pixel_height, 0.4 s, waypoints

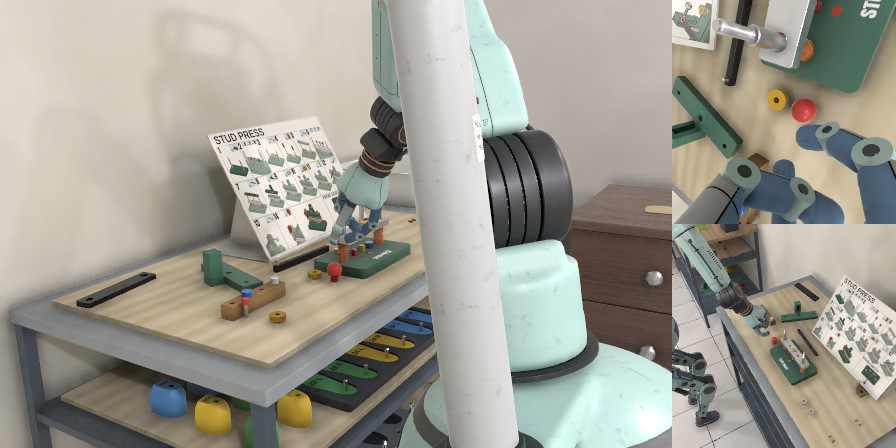R -2 330 1205, -41 86 31, 54 50 -68, 29, tips 0 29 102, 17 9 146, -17 9 146. Base. Camera 441, -1 25 97, 100 3 0

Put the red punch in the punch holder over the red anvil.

R285264088483476471501t500500500i500500500m500500499 B500500500
